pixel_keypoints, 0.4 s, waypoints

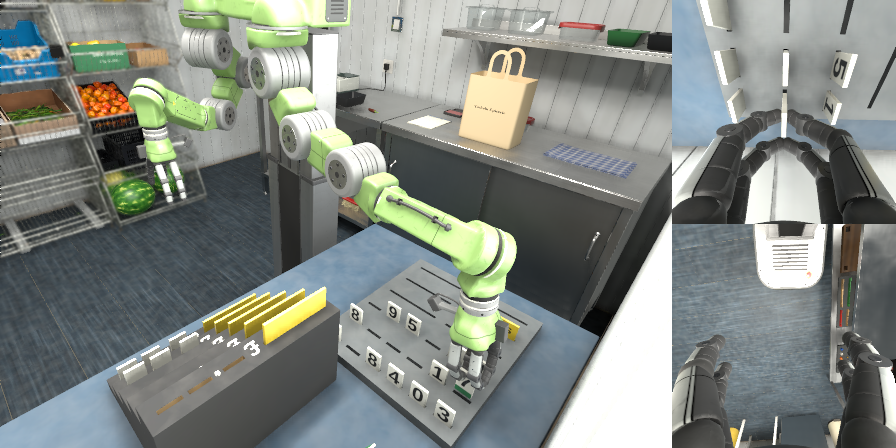R -482 -102 1125, -4 85 52, 63 42 -65, 126, tips 18 -74 147, 18 74 147, -18 74 147, -18 -74 147. L 244 269 703, 9 91 41, 71 -34 62, 0, tips 18 8 146, 18 -8 146, -18 -5 145, -18 5 145. Base. Camera 678, 4 -85 -52

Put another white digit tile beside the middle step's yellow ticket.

R323385500 L640613473639694475634703476t500482490i500526485m500523486r500478486 B500500500
